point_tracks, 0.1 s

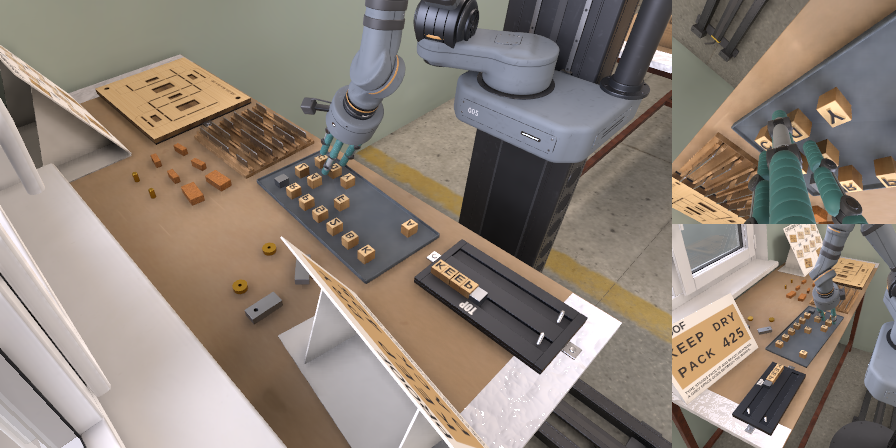R -9 -142 1071, -27 39 88, 56 81 -19, 42. Base. Camera 1474, -3 -73 -69
0: (346.3, 128.3, 0.966)
1: (323.1, 147.9, 1.077)
2: (338.6, 169.8, 1.066)
base: (0.000, 0.000, 0.000)

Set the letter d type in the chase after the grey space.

0: (346.2, 132.0, 0.972)
1: (323.3, 151.2, 1.084)
2: (338.7, 173.0, 1.072)
